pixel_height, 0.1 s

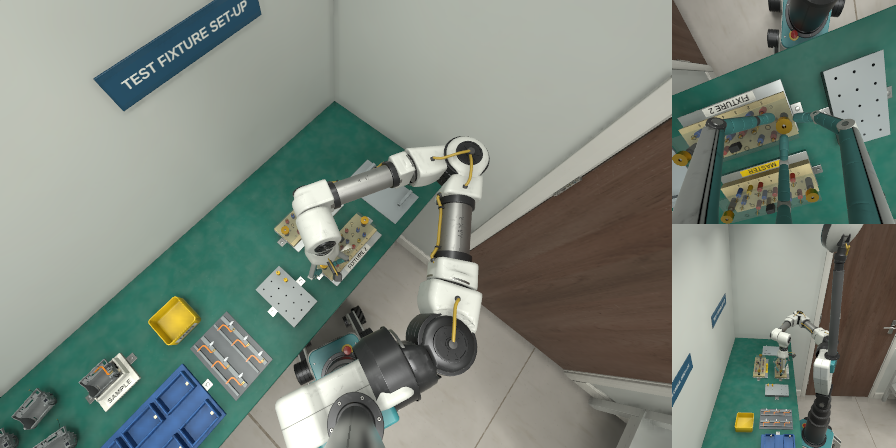R -37 875 207, 0 100 0, -100 0 3, 33, tips 0 -23 199, 19 11 200, -20 11 200. Base. Camera 940, 0 93 36, 100 0 0

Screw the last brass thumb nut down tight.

R323263065500500500490t500505500i495497500m505497500
